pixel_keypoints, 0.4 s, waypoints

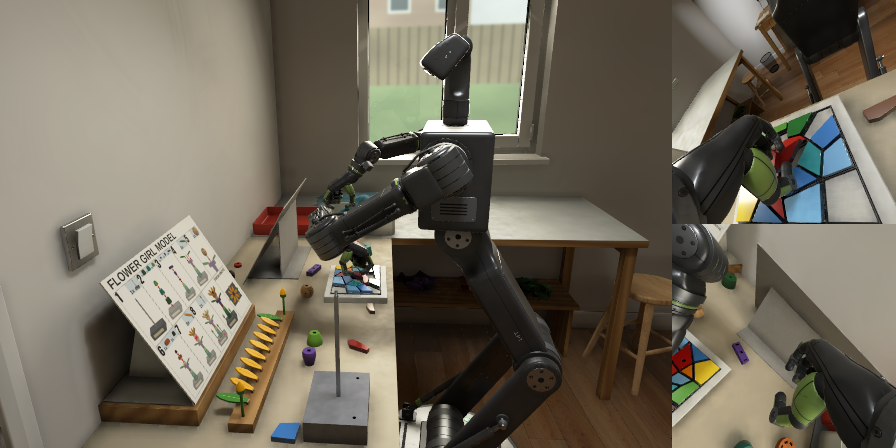R 13 -49 1664, 1 95 31, -100 4 -9, 21, tips 16 21 107, 17 72 108, 6 43 74, -10 40 66, -22 39 60. L 67 165 1511, 3 95 31, -98 9 -19, 9, tips 18 -30 107, 18 -63 108, 7 -45 63, -10 -43 56, -22 -42 51. Base. Camera 1438, -2 -95 -31

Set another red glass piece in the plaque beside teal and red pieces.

R502427500510477501496478500t500500500i500500500m500500499r500500500l501500499 L519524501516578501522576500t499495497i501507496m500500500r500500500l500500500 B500500500
